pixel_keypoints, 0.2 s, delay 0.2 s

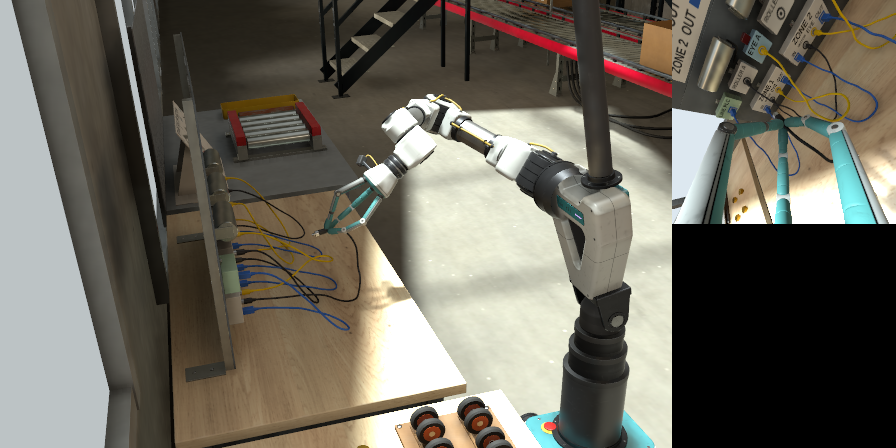R -14 9 1769, -73 68 6, 61 62 49, 3, tips 0 -8 198, 9 3 199, -7 2 200. Base. Camera 986, -7 -90 -43

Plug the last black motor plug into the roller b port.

R508430533471473536475479534t500501500i494499498m507497498 B500500500
